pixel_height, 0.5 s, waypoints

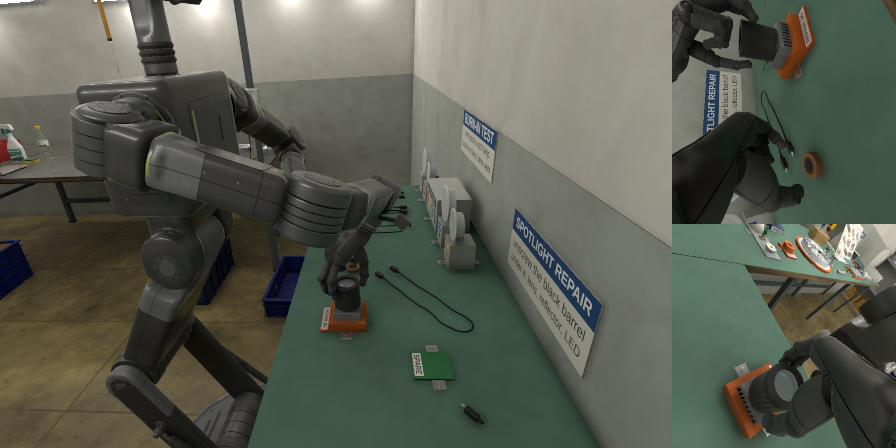R -3 492 721, 0 100 0, -88 0 -48, 63, tips 15 8 125, 24 86 126, 6 86 125, -9 40 66, -21 39 59. L 2 533 934, 57 79 24, -40 0 92, 34, tips 15 -13 124, 15 -80 126, 7 -44 75, -10 -40 66, -21 -39 59. Base. Camera 587, -3 42 91, 100 6 0

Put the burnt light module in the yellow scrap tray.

R346286094500484500489t500510500i500494500m500494500r500500500l500500500 L347254055500500500501t500500500i500500500m500501500r500500500l500500499
